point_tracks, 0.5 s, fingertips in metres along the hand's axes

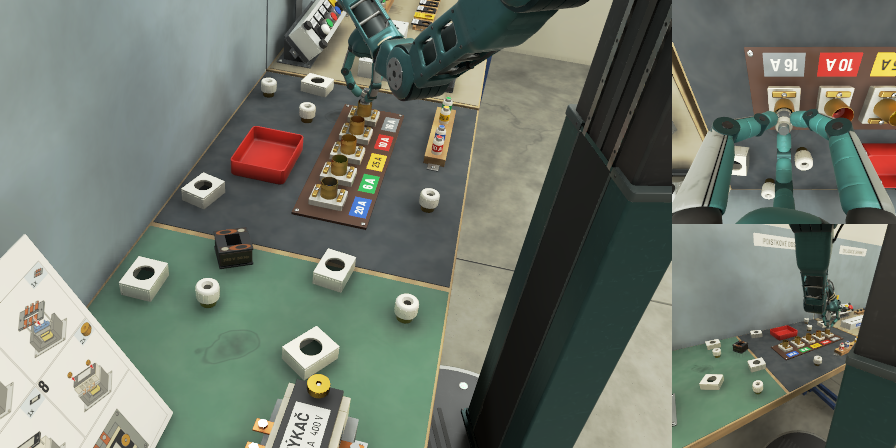R 66 -287 1446, -8 78 62, -69 41 -60, 18, tips 0 -17 152, 15 9 152, -15 8 151. Base. Camera 749, 8 -78 -62
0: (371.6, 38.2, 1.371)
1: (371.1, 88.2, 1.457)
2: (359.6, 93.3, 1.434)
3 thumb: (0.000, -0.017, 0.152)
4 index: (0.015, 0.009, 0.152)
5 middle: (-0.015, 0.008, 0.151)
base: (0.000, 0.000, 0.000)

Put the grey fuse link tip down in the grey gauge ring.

0: (371.0, 42.6, 1.377)
1: (368.3, 93.1, 1.459)
2: (361.4, 96.2, 1.445)
3 thumb: (0.000, -0.012, 0.150)
4 index: (0.010, 0.004, 0.149)
5 middle: (-0.010, 0.005, 0.149)
